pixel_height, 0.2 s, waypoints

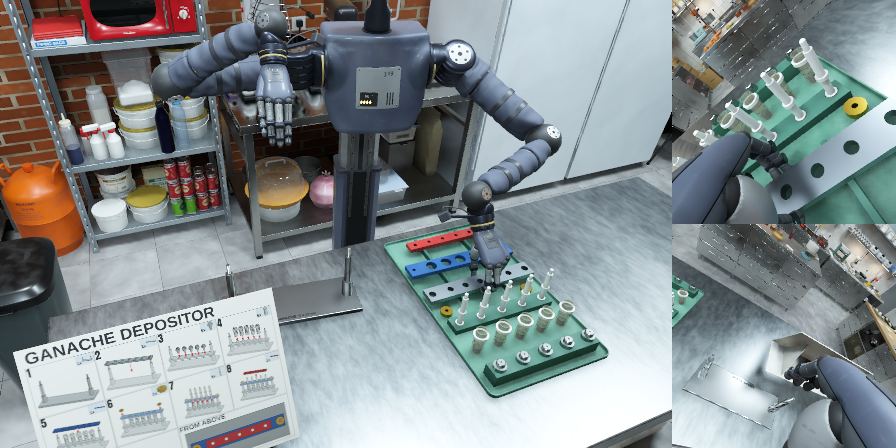R -105 511 1028, 0 100 0, 13 0 -99, 96, tips 15 -12 123, 21 106 124, 4 106 125, -13 107 122, -28 104 102. L 391 882 933, 0 100 0, -36 0 93, 38, tips 15 -21 124, 23 -73 125, 6 -74 125, -10 -40 60, -21 -40 55. Base. Camera 914, 1 60 80, 100 -2 0

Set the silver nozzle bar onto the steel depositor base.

R283127402t500500500 L480278040500500500485t503467489i498518496m499516495r500499497l500500499 B500500500
